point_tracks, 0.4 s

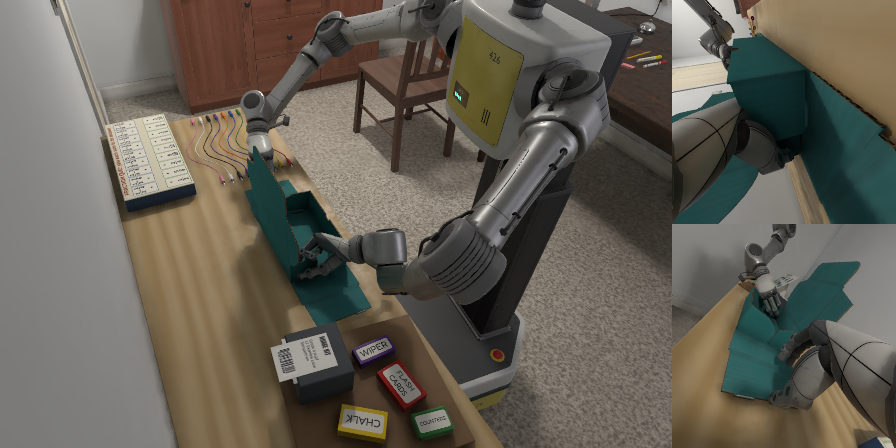R -197 -114 1378, 2 93 36, 15 35 -92, 50, tips 13 15 135, 25 81 136, 7 81 135, -11 43 71. L -85 116 1154, -79 62 6, 44 63 -64, 0, tips 17 -42 133, 26 -56 134, 6 -55 133, -11 -46 60. Base. Camera 911, 3 -72 -69
0: (263.3, 141.6, 1.335)
1: (266.2, 179.9, 1.410)
2: (266.6, 186.7, 1.346)
3: (0.013, 0.015, 0.135)
4: (0.025, 0.081, 0.136)
5: (0.007, 0.081, 0.135)
6: (-0.011, 0.043, 0.071)
10: (338.8, 240.6, 1.148)
11: (301.1, 274.1, 1.148)
12: (297.8, 268.4, 1.161)
13: (0.017, -0.042, 0.133)
14: (0.026, -0.056, 0.134)
15: (0.006, -0.055, 0.133)
16: (-0.011, -0.046, 0.060)
base: (0.000, 0.000, 0.000)

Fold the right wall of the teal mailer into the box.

0: (263.8, 135.2, 1.307)
1: (266.9, 175.5, 1.375)
2: (267.2, 180.5, 1.324)
3: (0.016, 0.031, 0.133)
4: (0.026, 0.081, 0.135)
10: (340.9, 245.0, 1.159)
11: (302.2, 277.0, 1.154)
12: (298.9, 271.3, 1.167)
13: (0.020, -0.067, 0.121)
14: (0.022, -0.045, 0.129)
15: (0.006, -0.045, 0.128)
16: (-0.011, -0.046, 0.061)
